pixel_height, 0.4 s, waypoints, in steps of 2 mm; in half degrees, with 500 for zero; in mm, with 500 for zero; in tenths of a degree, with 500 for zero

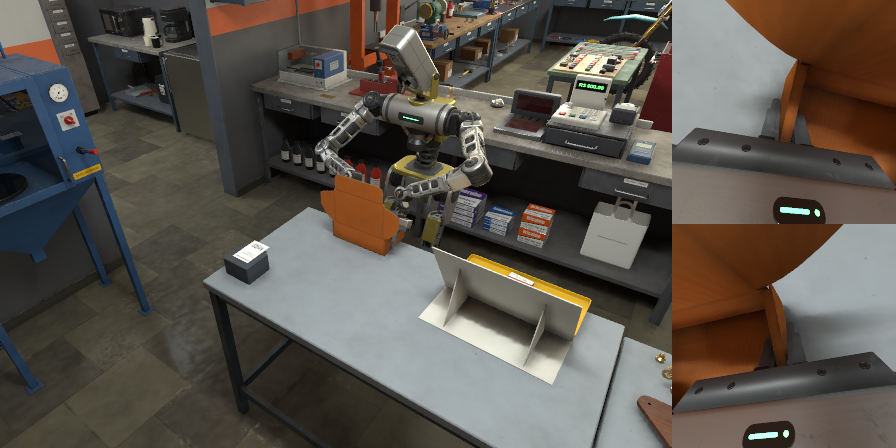R -11 1060 1550, -27 89 -38, -81 0 59, 9. L 179 1060 1413, -27 89 -38, -82 0 57, 12. Base. Camera 1883, -2 56 83, 100 3 0

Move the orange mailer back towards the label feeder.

R338224416499499501495 L388243416499500500488 B500500500
